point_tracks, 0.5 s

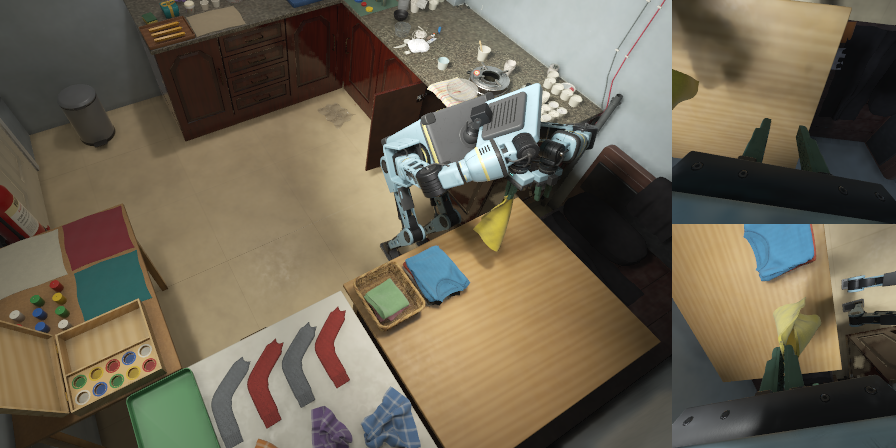R 612 -103 1526, 5 68 73, -44 -64 63, 4. L 839 -114 1764, 11 79 61, 93 -30 22, 36. Base. Camera 2361, 3 -56 -83
0: (516.9, 167.5, 1.439)
1: (510.7, 195.9, 1.519)
2: (506.0, 191.9, 1.534)
10: (546.3, 169.5, 1.691)
11: (546.4, 193.0, 1.770)
12: (535.1, 196.9, 1.758)
base: (0.000, 0.000, 0.000)

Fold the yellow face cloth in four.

0: (516.5, 165.3, 1.448)
1: (509.6, 193.3, 1.530)
2: (505.8, 189.9, 1.542)
10: (547.0, 169.1, 1.692)
11: (546.9, 192.6, 1.771)
12: (535.4, 196.3, 1.759)
